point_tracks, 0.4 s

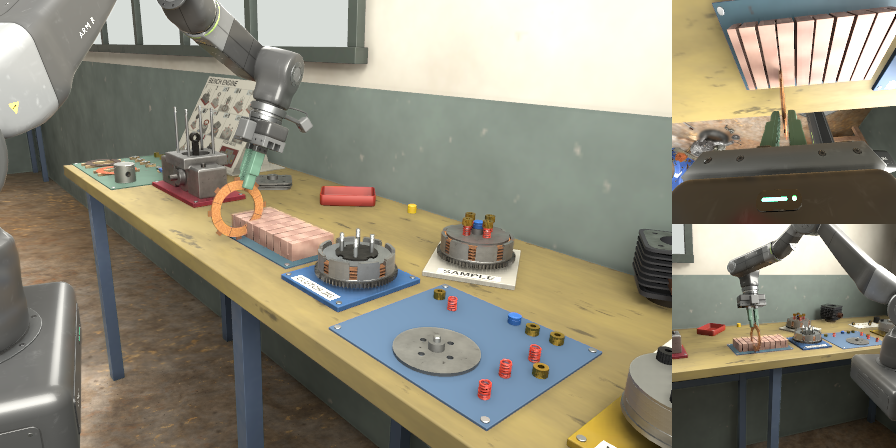R -174 -81 1039, -31 95 6, 62 25 -74, 11. Base. Camera 360, 2 -95 -31
0: (263.7, 121.3, 1.031)
1: (241.0, 179.3, 1.050)
2: (249.1, 182.5, 1.027)
base: (0.000, 0.000, 0.000)

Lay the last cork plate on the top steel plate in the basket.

0: (266.6, 122.7, 1.037)
1: (243.4, 180.4, 1.048)
2: (248.6, 182.4, 1.033)
